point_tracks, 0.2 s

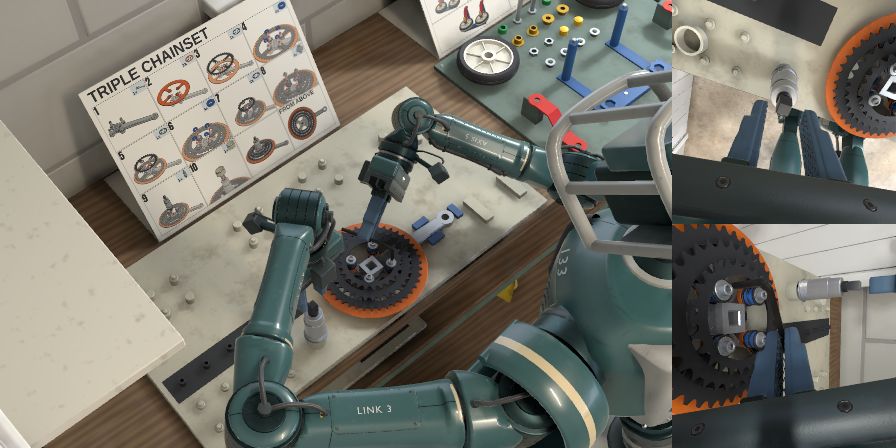R 50 15 1526, -37 93 -6, -25 -16 -96, 4. L -39 107 1394, 4 59 81, 68 -61 41, 30. Base. Camera 1347, -4 -58 -81
0: (392.1, 165.2, 1.533)
1: (366.8, 233.2, 1.538)
2: (363.6, 231.0, 1.515)
10: (304.0, 249.2, 1.297)
11: (320.8, 283.5, 1.404)
12: (297.7, 304.7, 1.383)
base: (0.000, 0.000, 0.000)

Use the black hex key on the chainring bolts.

0: (390.5, 165.9, 1.538)
1: (365.5, 233.7, 1.539)
2: (363.0, 231.9, 1.520)
10: (304.1, 249.2, 1.297)
11: (320.9, 283.5, 1.404)
12: (297.7, 304.7, 1.384)
